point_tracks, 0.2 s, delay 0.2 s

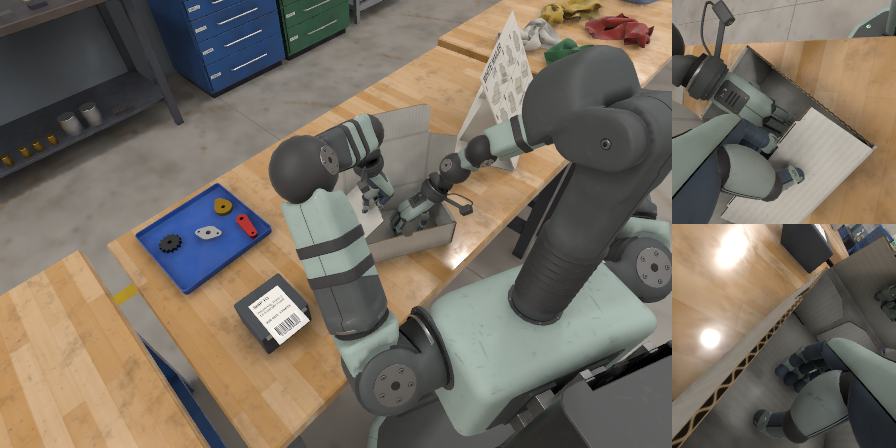R 191 18 1017, 7 64 77, -97 23 -11, 38, tips 12 15 104, 18 66 105, 3 67 105, -11 68 102. L 74 -33 923, -38 67 64, -89 -8 -44, 0, tips 12 -34 104, 18 -44 105, 4 -44 105, -12 -44 103. Base. Camera 814, -7 -64 -76
0: (413.8, 197.7, 0.925)
1: (420.5, 227.2, 1.021)
2: (398.9, 232.5, 1.014)
3: (0.012, 0.015, 0.104)
4: (0.018, 0.066, 0.105)
5: (0.003, 0.067, 0.105)
6: (-0.011, 0.068, 0.102)
10: (390.8, 169.7, 0.846)
11: (363.1, 208.5, 0.918)
12: (370.5, 209.3, 0.927)
13: (0.012, -0.034, 0.104)
14: (0.018, -0.044, 0.105)
15: (0.004, -0.044, 0.105)
16: (-0.012, -0.044, 0.103)
base: (0.000, 0.000, 0.000)

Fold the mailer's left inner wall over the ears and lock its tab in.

0: (414.8, 200.9, 0.935)
1: (422.3, 229.9, 1.030)
2: (399.7, 235.5, 1.024)
3: (0.012, 0.013, 0.104)
4: (0.018, 0.067, 0.105)
10: (380.9, 167.5, 0.837)
11: (357.5, 207.6, 0.913)
12: (365.3, 208.0, 0.921)
13: (0.012, -0.035, 0.103)
14: (0.018, -0.043, 0.105)
16: (-0.012, -0.045, 0.103)
